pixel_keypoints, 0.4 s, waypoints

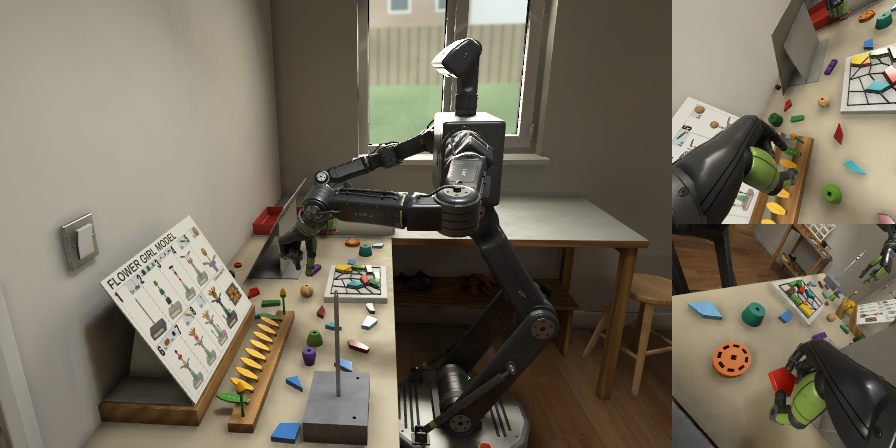R -19 40 1866, 2 95 31, 19 30 -93, 18, tips 17 24 107, 17 68 108, 6 45 63, -10 41 57, -22 41 51. L -83 111 1201, 2 95 31, 60 24 -76, 17, tips 15 -24 124, 15 -70 125, 7 -44 74, -9 -40 66, -21 -39 59. Base. Camera 1438, -2 -95 -31

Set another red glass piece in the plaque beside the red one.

R500471440500516437501519444t501505498i501493498m500500500r499502499l500500500 L464497500470568500462561500t500501500i500500500m500500500r500500500l500500500 B500500500
